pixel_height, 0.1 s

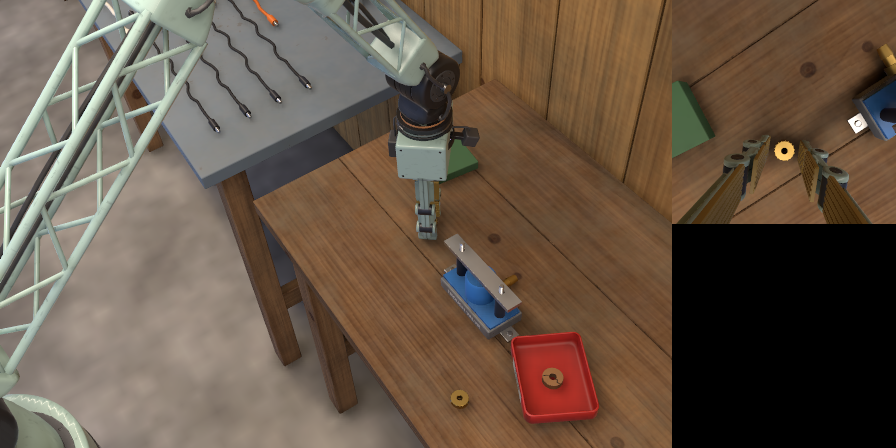R 37 1115 939, 0 100 0, -19 0 -98, 44. Camera 1140, -9 76 64, 99 12 0

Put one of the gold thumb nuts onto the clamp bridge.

R428216025500500500476
